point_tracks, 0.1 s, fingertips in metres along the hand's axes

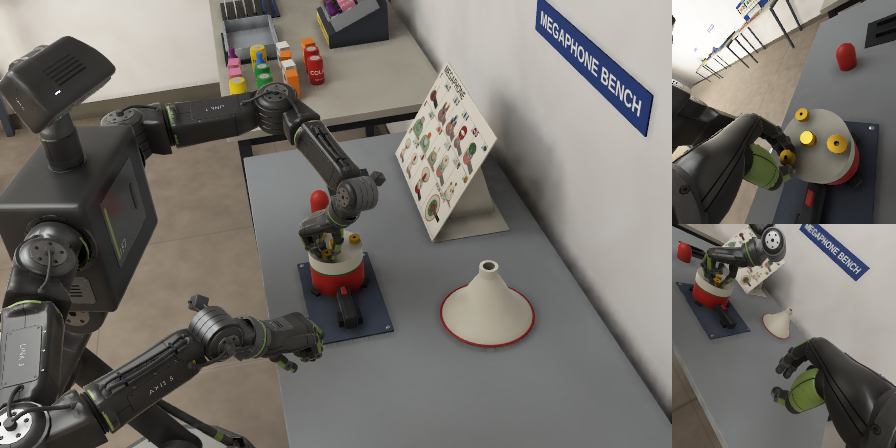R -60 229 1323, 24 69 68, 74 -58 33, 19, tips 15 30 124, 24 64 125, 6 64 125, -10 40 66, -21 39 59. L -21 62 1684, 7 80 59, 82 29 -49, 15, tips 14 -29 124, 25 -58 126, 7 -59 125, -10 -43 56, -22 -42 51. Base. Camera 1163, -8 -80 -59
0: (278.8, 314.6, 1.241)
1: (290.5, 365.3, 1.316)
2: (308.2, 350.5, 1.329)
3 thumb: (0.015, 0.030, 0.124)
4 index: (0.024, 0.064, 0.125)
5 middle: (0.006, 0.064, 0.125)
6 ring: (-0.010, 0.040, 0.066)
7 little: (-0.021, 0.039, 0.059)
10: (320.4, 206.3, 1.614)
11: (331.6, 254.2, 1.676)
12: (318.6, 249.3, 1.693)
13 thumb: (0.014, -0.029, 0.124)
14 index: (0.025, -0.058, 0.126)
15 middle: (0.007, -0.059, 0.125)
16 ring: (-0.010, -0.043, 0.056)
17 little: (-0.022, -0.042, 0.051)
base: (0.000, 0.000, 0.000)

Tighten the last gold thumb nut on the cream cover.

0: (279.0, 314.6, 1.241)
1: (290.6, 365.5, 1.316)
2: (308.3, 350.6, 1.329)
3 thumb: (0.015, 0.029, 0.124)
10: (320.3, 206.1, 1.614)
11: (328.9, 253.0, 1.679)
12: (321.9, 249.7, 1.691)
13 thumb: (0.017, -0.052, 0.116)
14 index: (0.021, -0.043, 0.119)
15 middle: (0.006, -0.049, 0.120)
17 little: (-0.021, -0.041, 0.051)
